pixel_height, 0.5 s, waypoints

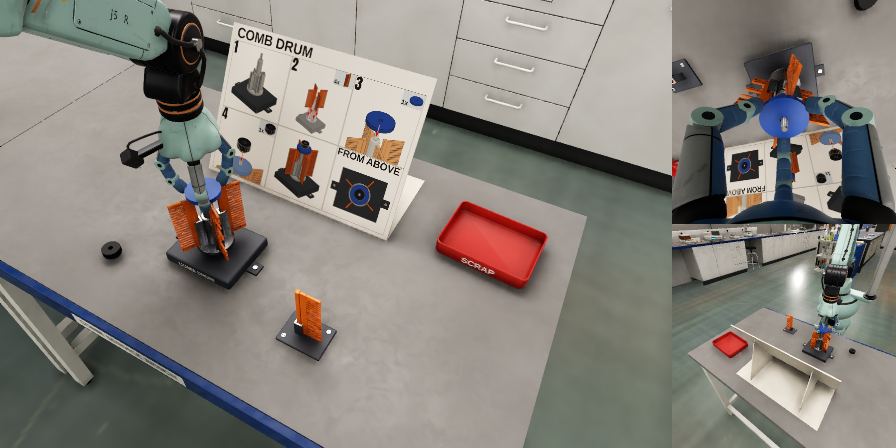R -208 544 580, 0 100 0, -28 0 96, 53, tips 0 -34 146, 30 17 146, -30 17 146. Base. Camera 704, 1 73 68, 100 -1 0

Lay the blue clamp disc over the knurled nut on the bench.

R200180177500500500483t500509497i488493496m512493496
